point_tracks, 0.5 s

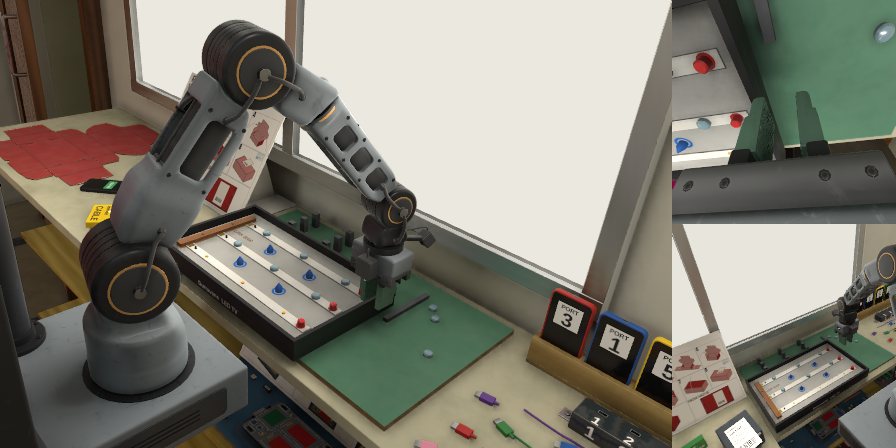R 73 128 1065, -7 88 47, 69 38 -61, 24. Base. Camera 698, 6 -88 -47
0: (383.0, 236.4, 1.009)
1: (366.9, 289.2, 1.079)
2: (385.1, 300.5, 1.052)
base: (0.000, 0.000, 0.000)

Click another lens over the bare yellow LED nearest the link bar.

0: (439.4, 261.5, 0.970)
1: (419.2, 314.8, 1.039)
2: (439.6, 327.2, 1.012)
